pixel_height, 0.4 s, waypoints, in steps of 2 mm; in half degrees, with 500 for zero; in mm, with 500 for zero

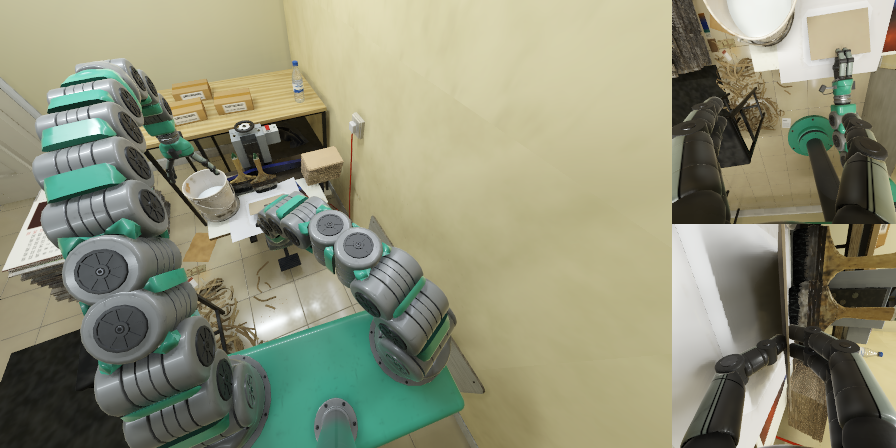R -344 911 739, -36 33 87, -13 -95 30, 0, tips 0 -4 143, 12 10 144, -12 10 144. L -517 565 619, 0 100 0, 98 0 22, 126, tips 0 75 145, 12 -74 147, -12 -74 147. Camera 1481, 0 82 58, 100 0 0

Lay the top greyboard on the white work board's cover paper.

R269208284496500499500t500503498i500496499m500497499
